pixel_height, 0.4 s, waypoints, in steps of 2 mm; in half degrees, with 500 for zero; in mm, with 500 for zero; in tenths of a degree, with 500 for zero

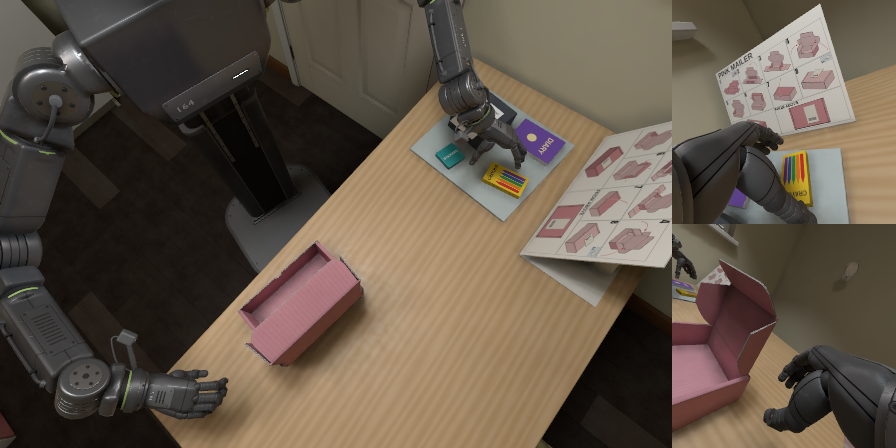R -290 719 -27, 34 93 16, 90 -28 -32, 36, tips 13 15 105, 17 64 105, 3 63 105, -10 64 102, -23 66 92. L 307 776 436, 7 97 -25, -98 12 18, 81, tips 13 10 103, 17 -89 104, 4 -89 105, -11 -90 102, -23 -86 87. Base. Camera 1669, -8 93 35, 100 8 0

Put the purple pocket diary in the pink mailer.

R211378475500500500501t501501500i500500500r500500500l500500500 L516146436502446506500t500499500m500500500l500498499 B500500500
